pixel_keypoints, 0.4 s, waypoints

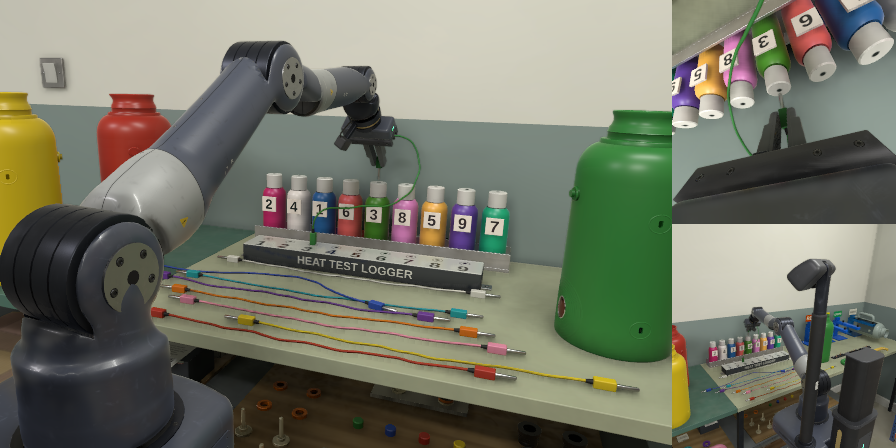R 98 -149 1191, 27 58 77, -90 -13 41, 12. Base. Camera 375, 2 -97 -25

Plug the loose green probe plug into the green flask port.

R530356503544412505537412501 B500500500
